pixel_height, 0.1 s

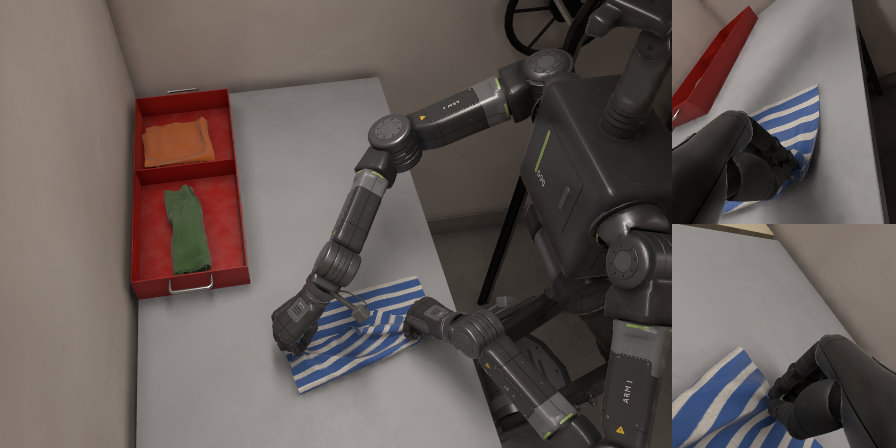R -75 1190 612, -2 100 -2, -81 -3 -59, 0, tips 16 36 123, 22 49 125, 4 45 124, -13 47 121, -28 49 109. L 191 1213 670, -8 99 10, 61 12 -78, 0, tips 14 -52 121, 23 -55 127, 2 -52 127, -13 -47 121, -28 -49 109. Base. Camera 1234, 0 79 62, 100 0 0

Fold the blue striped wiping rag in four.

R297344047500502500501t504539478i496477487m501491495r500500500l500501500 L424328021500500500500t506470480i495529486m503514492l500500500 B500500500
